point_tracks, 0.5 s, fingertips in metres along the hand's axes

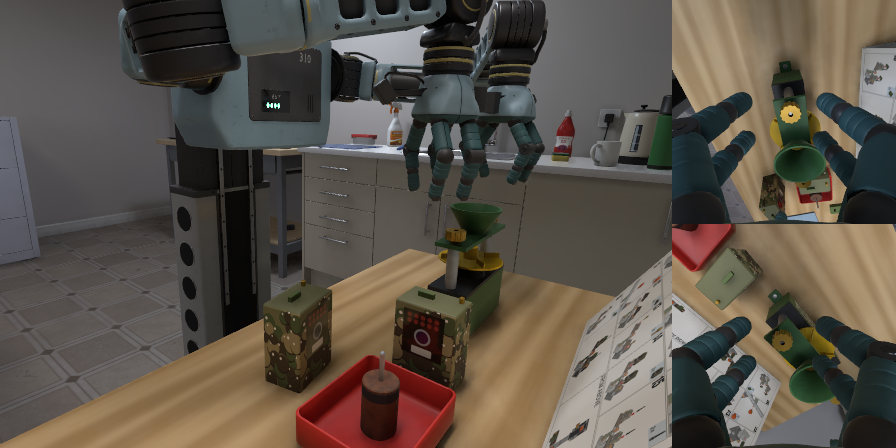R 132 -51 517, -2 97 25, -20 -25 95, 49, tips 19 -33 131, 19 32 131, -19 33 131, -19 -33 131. L 265 -85 650, -2 97 25, 65 20 -73, 49, tips 19 33 131, 19 -33 131, -19 -33 131, -19 34 131. Base. Camera 298, 2 -97 -25
0: (444.9, 86.7, 0.487)
1: (449.0, 188.1, 0.484)
2: (425.2, 179.8, 0.549)
3 thumb: (0.019, -0.033, 0.131)
4 index: (0.019, 0.032, 0.131)
5 middle: (-0.019, 0.033, 0.131)
6 ring: (-0.019, -0.033, 0.131)
10: (505.8, 94.4, 0.621)
11: (517.5, 173.4, 0.625)
12: (477.3, 169.0, 0.676)
13 thumb: (0.019, 0.033, 0.131)
14 index: (0.019, -0.033, 0.131)
15 middle: (-0.019, -0.033, 0.131)
16 ring: (-0.019, 0.034, 0.131)
base: (0.000, 0.000, 0.000)

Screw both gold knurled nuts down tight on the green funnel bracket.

0: (395.0, 56.4, 0.455)
1: (410.8, 164.4, 0.459)
2: (369.5, 158.9, 0.513)
3 thumb: (0.019, -0.034, 0.131)
4 index: (0.019, 0.033, 0.131)
5 middle: (-0.019, 0.034, 0.131)
6 ring: (-0.019, -0.034, 0.131)
10: (486.4, 80.8, 0.686)
11: (498.4, 152.3, 0.693)
12: (460.4, 149.9, 0.738)
16 ring: (-0.019, 0.033, 0.131)
